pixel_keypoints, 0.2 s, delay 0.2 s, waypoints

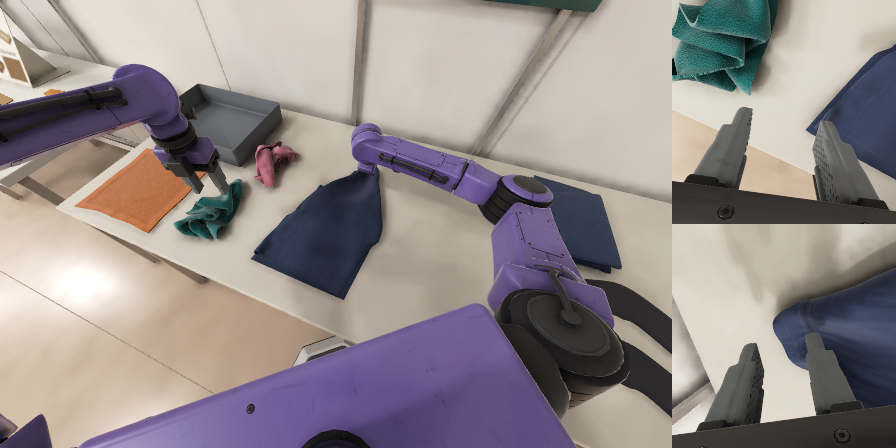R 123 -199 767, 22 0 98, -31 95 7, 37. L -294 -87 533, 0 54 84, 100 4 -2, 51. Base. Head -17 57. Camera 1414, 0 -54 -84

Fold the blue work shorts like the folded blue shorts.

R540367354543382384536413373 L347382502389445501362444502 B500500500
